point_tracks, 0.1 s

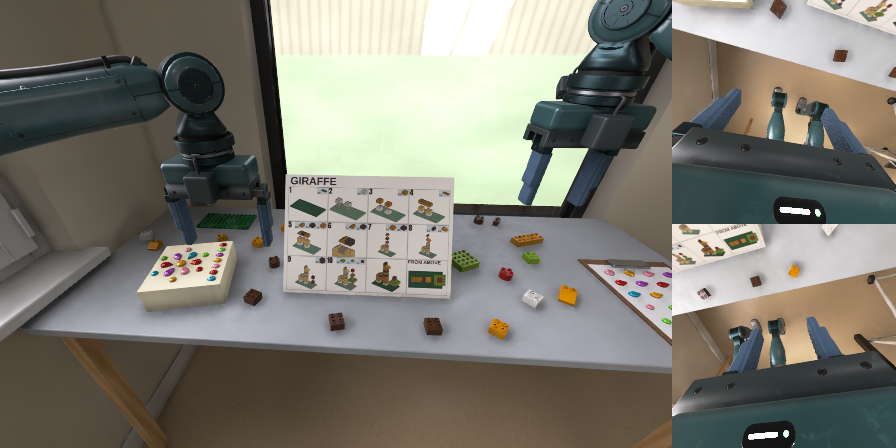R 308 -41 389, 0 86 52, 100 2 -4, 60. L -165 18 419, 0 86 52, 100 2 -4, 110. Base. Camera 1255, 0 -86 -52
0: (593.1, 103.1, 0.326)
1: (522.8, 193.8, 0.390)
2: (580.7, 194.9, 0.387)
10: (208.7, 158.7, 0.357)
11: (269.3, 236.0, 0.417)
12: (186.0, 234.1, 0.422)
base: (0.000, 0.000, 0.000)

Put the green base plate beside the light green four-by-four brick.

0: (590.8, 103.3, 0.328)
1: (521.4, 193.8, 0.391)
2: (579.2, 194.8, 0.389)
10: (208.5, 159.1, 0.359)
11: (268.9, 236.0, 0.419)
12: (185.9, 234.2, 0.423)
base: (0.022, 0.011, -0.002)
